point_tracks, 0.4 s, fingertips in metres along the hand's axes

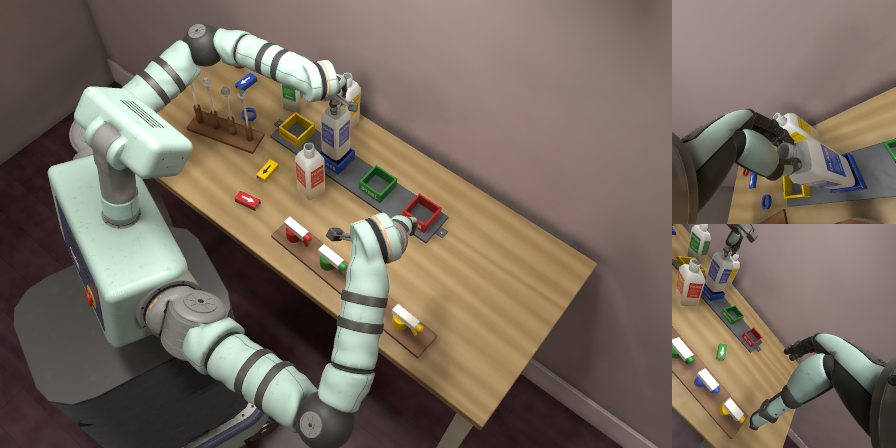R 104 45 1209, 0 52 85, 57 -70 43, 81, tips 13 -10 103, 18 89 104, 3 90 105. L 1 -274 1530, -1 51 86, -28 82 -49, 18, tips 13 -24 104, 20 -54 105, 5 -56 105. Base. Camera 1385, 0 -52 -85
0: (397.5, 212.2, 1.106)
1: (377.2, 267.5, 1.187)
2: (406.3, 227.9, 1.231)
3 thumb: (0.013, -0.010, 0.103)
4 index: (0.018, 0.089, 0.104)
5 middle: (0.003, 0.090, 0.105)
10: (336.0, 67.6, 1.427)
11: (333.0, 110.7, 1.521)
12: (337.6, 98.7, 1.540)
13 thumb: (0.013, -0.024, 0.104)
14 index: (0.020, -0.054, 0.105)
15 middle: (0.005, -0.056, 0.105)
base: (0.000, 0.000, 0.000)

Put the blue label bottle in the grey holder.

0: (397.6, 212.1, 1.107)
1: (377.4, 267.4, 1.187)
2: (406.4, 227.8, 1.231)
10: (336.7, 76.6, 1.450)
11: (334.3, 115.8, 1.548)
12: (337.0, 108.8, 1.559)
13 thumb: (0.013, -0.035, 0.101)
14 index: (0.019, -0.050, 0.104)
15 middle: (0.005, -0.049, 0.102)
